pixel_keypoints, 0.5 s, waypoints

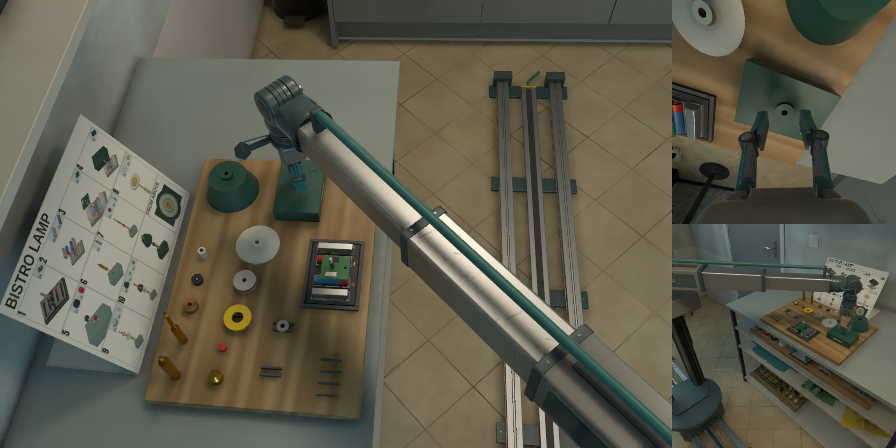R -81 -101 1396, 8 53 85, -29 -80 53, 40. Base. Camera 1218, -8 -53 -85

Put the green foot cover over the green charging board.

R454382513465451513457418512 B500500500
